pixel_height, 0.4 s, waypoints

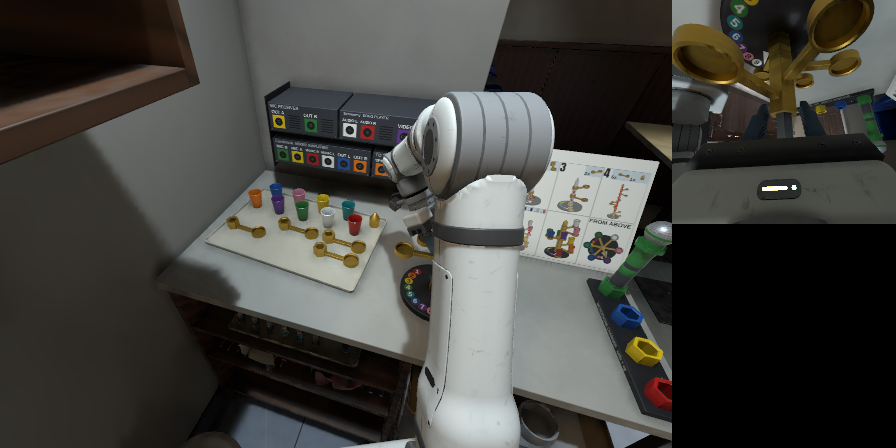R 250 477 483, 47 73 -50, 73 0 68, 44. Base. Head -6 39. Camera 621, 0 63 77, 100 0 0

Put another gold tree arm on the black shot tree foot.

R436236170501496501500 B500500500
